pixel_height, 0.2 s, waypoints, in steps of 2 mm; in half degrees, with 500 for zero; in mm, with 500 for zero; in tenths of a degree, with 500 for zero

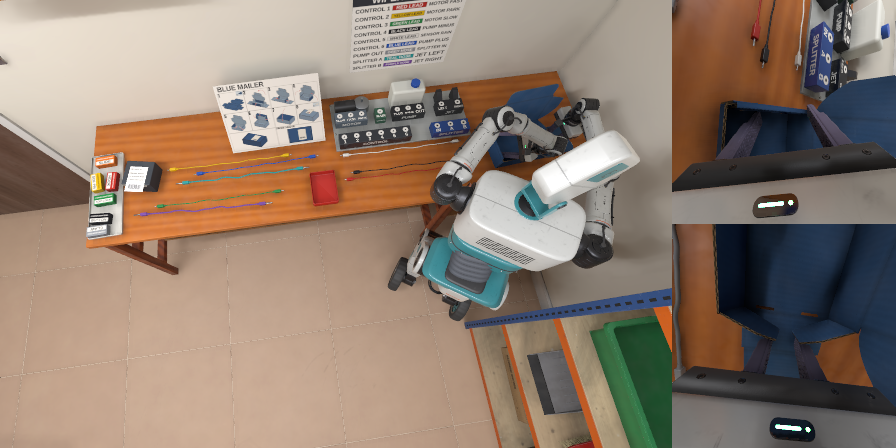R 952 1402 871, -1 100 6, -24 -6 97, 39. L 696 1360 827, -50 72 48, -35 -67 65, 85. Base. Camera 2217, 0 95 32, 100 0 0

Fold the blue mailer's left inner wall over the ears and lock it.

R545141399501500501501 L494144421497501501499
